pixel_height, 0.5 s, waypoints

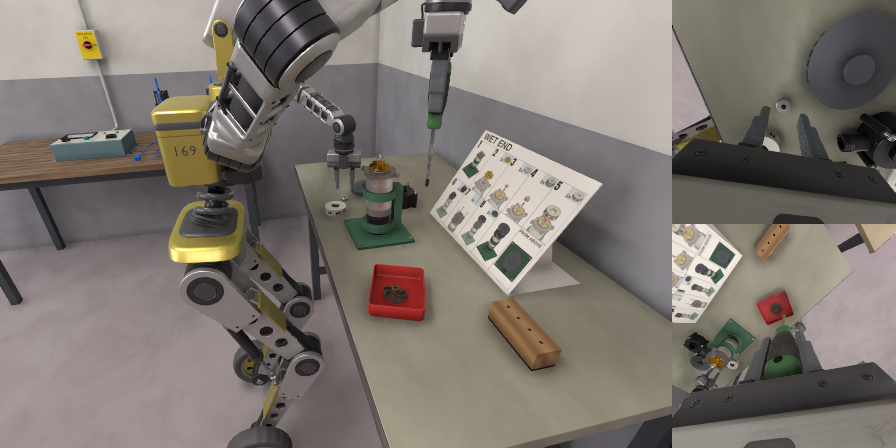R 156 116 590, 0 100 0, -34 -1 -94, 32. L 20 507 1173, 1 100 0, 99 -1 -11, 39. Base. Camera 565, -1 49 87, 100 2 0

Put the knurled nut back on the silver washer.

R436100449500500500490 L344196013500500500500
